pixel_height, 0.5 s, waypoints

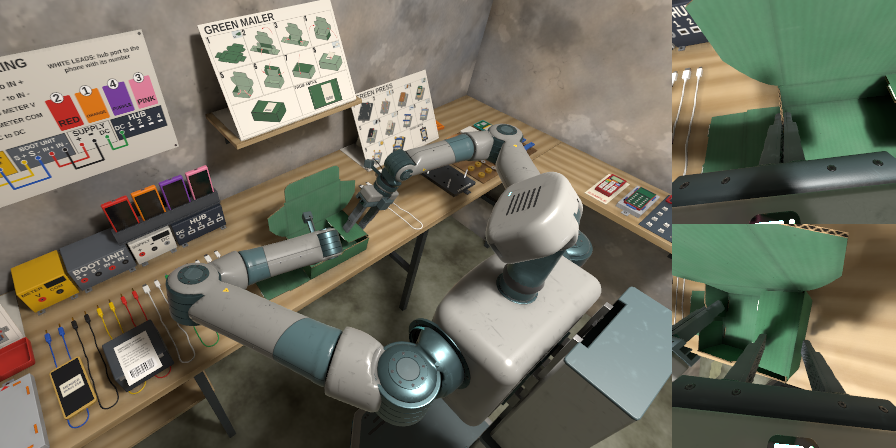R 79 876 851, -44 89 -6, 73 40 56, 60. L -111 915 770, -40 75 52, 80 0 60, 2. Base. Camera 951, 2 71 70, 100 -2 0

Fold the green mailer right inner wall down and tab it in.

R353230052542507489495 L294252033499500499498 B500500500
